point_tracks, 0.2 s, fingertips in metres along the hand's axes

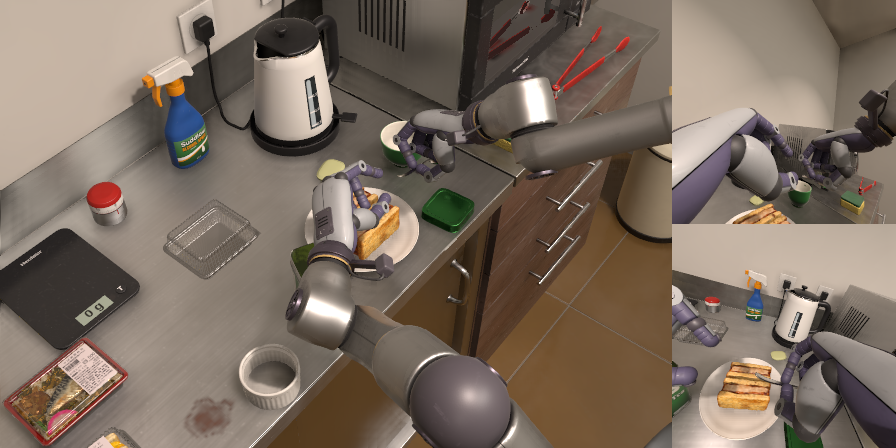R 126 -82 1278, -28 72 63, -51 -67 54, 0, tips 17 42 112, 24 57 114, 5 32 82, -11 28 72. L 61 -55 1180, 57 -28 77, 45 89 -1, 5, tips 16 -32 137, 24 -70 138, 5 -36 98, -11 -31 88. Camera 1045, -3 -67 -74
0: (440.2, 112.6, 1.203)
1: (416.5, 176.6, 1.273)
2: (409.5, 168.7, 1.284)
3 thumb: (0.017, 0.042, 0.112)
4 index: (0.024, 0.057, 0.114)
5 middle: (0.005, 0.032, 0.082)
6 ring: (-0.011, 0.028, 0.072)
10: (329.6, 207.5, 1.087)
11: (379.8, 193.9, 1.179)
12: (372.3, 179.1, 1.180)
13 thumb: (0.016, -0.032, 0.137)
14 index: (0.024, -0.070, 0.138)
15 middle: (0.005, -0.036, 0.098)
16 ring: (-0.011, -0.031, 0.088)

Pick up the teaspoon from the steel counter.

0: (437.0, 115.1, 1.185)
1: (409.5, 180.2, 1.252)
2: (402.1, 172.2, 1.262)
3 thumb: (0.017, 0.043, 0.111)
4 index: (0.024, 0.054, 0.112)
5 middle: (0.005, 0.032, 0.083)
10: (329.8, 207.6, 1.087)
11: (379.9, 193.9, 1.180)
12: (372.5, 179.2, 1.180)
13 thumb: (0.016, -0.032, 0.136)
14 index: (0.025, -0.070, 0.138)
